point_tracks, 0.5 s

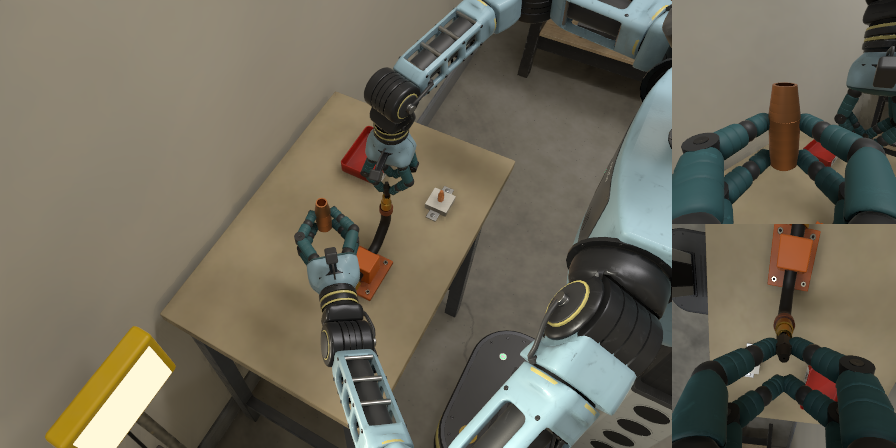R 101 -82 1128, 6 54 84, -93 -27 24, 6, tips 19 -11 129, 19 11 130, -19 4 128, -19 -5 128. L -20 -4 1021, -16 -83 54, 98 -17 4, 19, tips 18 18 130, 19 -17 130, -19 -18 130, -19 18 130. Base. Camera 1904, -6 -54 -84
0: (390.0, 136.8, 1.027)
1: (395.4, 180.9, 1.125)
2: (382.4, 177.5, 1.131)
3: (0.019, -0.011, 0.129)
4: (0.019, 0.011, 0.130)
5: (-0.019, 0.004, 0.128)
6: (-0.019, -0.005, 0.128)
10: (334.8, 283.2, 0.957)
11: (334.5, 218.7, 1.022)
12: (311.8, 222.7, 1.020)
13: (0.018, 0.018, 0.130)
14: (0.019, -0.017, 0.130)
15: (-0.019, -0.018, 0.130)
16: (-0.019, 0.018, 0.130)
base: (0.000, 0.000, 0.000)

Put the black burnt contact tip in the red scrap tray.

0: (389.1, 133.4, 1.021)
1: (393.4, 177.3, 1.120)
2: (382.9, 175.2, 1.124)
3: (0.019, 0.014, 0.114)
4: (0.019, -0.027, 0.101)
5: (-0.019, -0.027, 0.103)
6: (-0.019, 0.026, 0.104)
10: (334.4, 283.1, 0.957)
11: (329.9, 219.4, 1.022)
12: (315.8, 221.8, 1.021)
13: (0.019, -0.007, 0.119)
14: (0.018, 0.023, 0.101)
15: (-0.020, 0.023, 0.099)
16: (-0.020, -0.022, 0.103)
